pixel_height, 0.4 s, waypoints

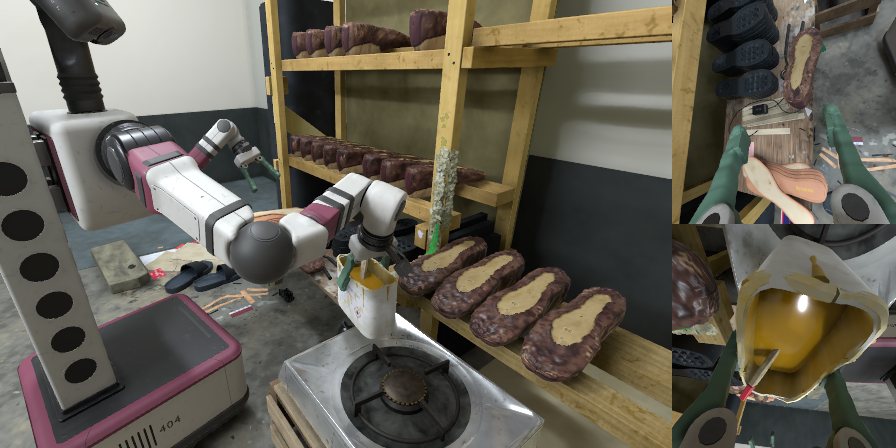R 51 418 671, -15 93 33, -91 0 -42, 86. L -254 358 1215, 58 77 -27, -65 24 -72, 90. Camera 558, -1 40 92, 100 2 0

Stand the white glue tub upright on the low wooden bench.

R350260109501516501492 L264180200500500500500
